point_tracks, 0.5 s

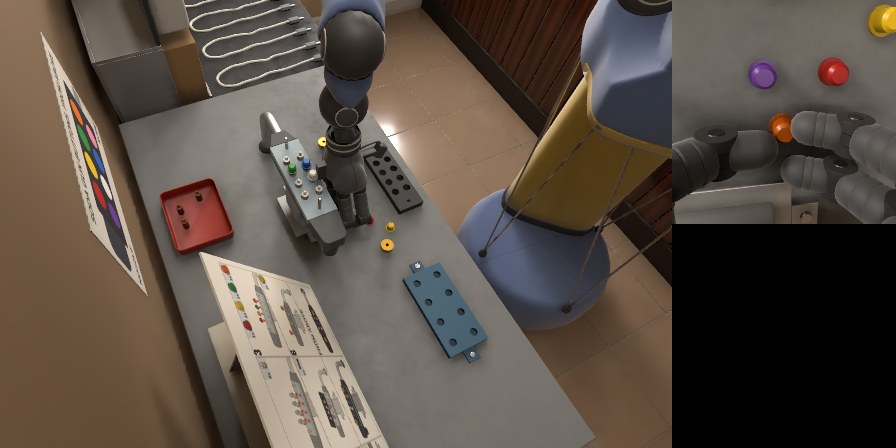R 14 -19 893, 1 64 77, 38 71 -59, 4, tips 0 -16 158, 15 13 160, -15 9 159. Base. Camera 769, 6 -50 -86
0: (342.2, 169.9, 0.800)
1: (339.6, 209.3, 0.900)
2: (344.3, 217.8, 0.886)
3: (0.000, -0.016, 0.158)
4: (0.015, 0.013, 0.160)
5: (-0.015, 0.009, 0.159)
base: (0.000, 0.000, 0.000)

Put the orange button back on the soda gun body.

0: (342.5, 165.3, 0.788)
1: (340.2, 206.4, 0.887)
2: (344.1, 213.4, 0.875)
3: (0.000, -0.011, 0.156)
4: (0.015, 0.009, 0.158)
5: (-0.015, 0.008, 0.158)
